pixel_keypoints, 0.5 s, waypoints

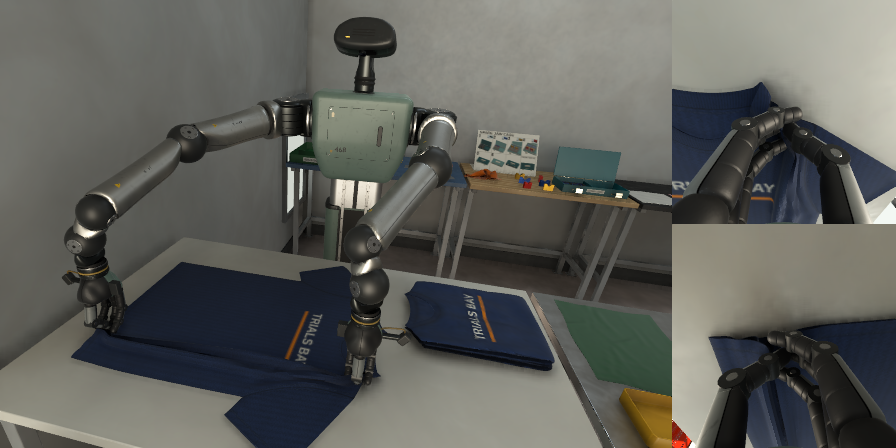R -558 247 885, -4 92 40, 20 -39 90, 0, tips 0 -1 139, 23 -8 141, 0 7 147, -23 -9 142. L 48 330 790, -7 92 40, -20 38 -91, 1, tips 0 8 145, 23 10 140, 0 -11 147, -23 -1 145. Base. Camera 645, 6 -91 -41

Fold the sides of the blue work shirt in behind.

R261551486265621476272615477t500511494i500499499m500485493r500497498 L531619484524695477526689471t500477485i500500500m500517493r500510495 B500500500
